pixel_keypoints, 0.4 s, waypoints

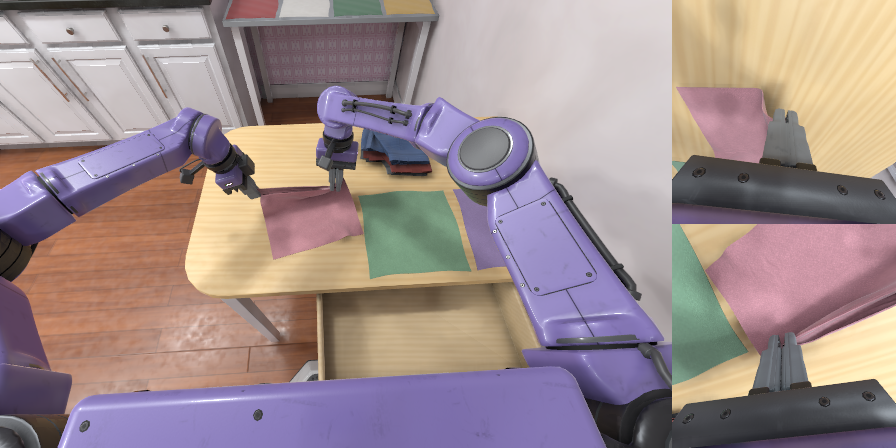R -1 -104 732, -4 65 76, -99 -12 5, 5. L -208 -80 699, 24 42 87, -16 -87 46, 2. Base. Head -3 58. Camera 1432, 0 -53 -85

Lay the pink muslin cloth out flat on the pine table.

R495389536498426561492425560 L394398569418435559418442566
